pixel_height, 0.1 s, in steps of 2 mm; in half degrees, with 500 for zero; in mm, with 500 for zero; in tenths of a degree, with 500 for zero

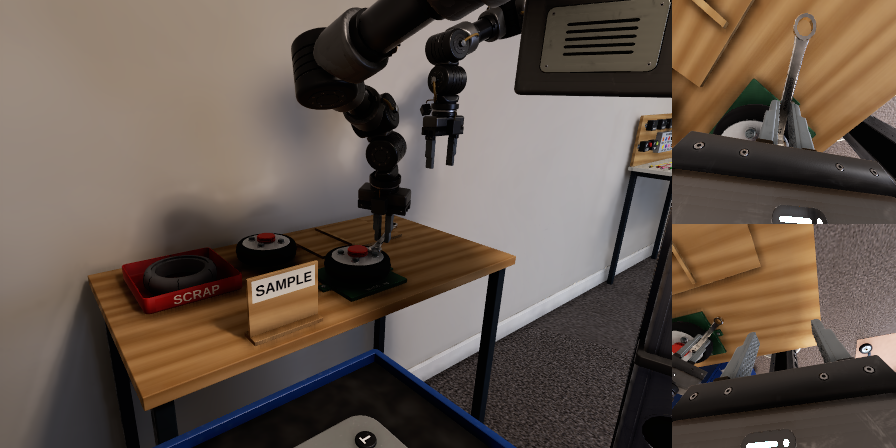R 280 189 1141, 0 100 0, 80 0 60, 70. L 114 333 958, 2 98 18, 92 5 -40, 13. Base. Camera 1255, 0 30 95, 100 -1 0

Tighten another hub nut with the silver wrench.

R439161533 L382237459500501500487 B500500500
